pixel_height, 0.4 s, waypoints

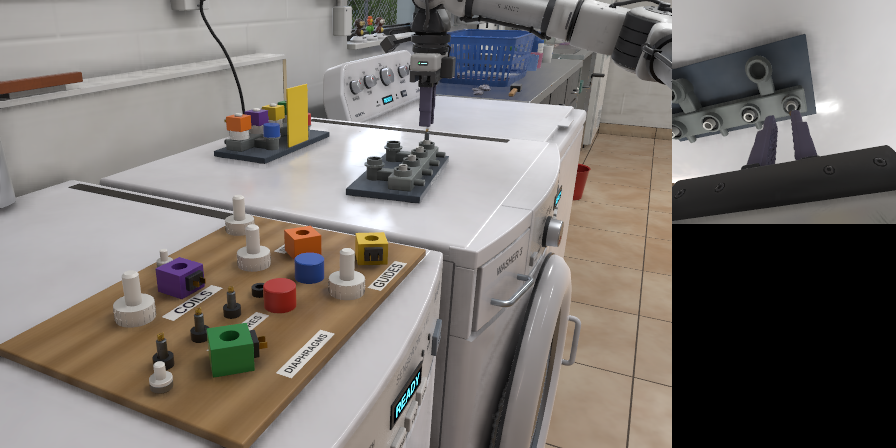R 171 222 1120, 1 100 0, 34 0 94, 18. Base. Camera 317, 0 36 93, 100 0 0

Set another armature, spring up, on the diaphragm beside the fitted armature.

R397128107500500500505 B500500500
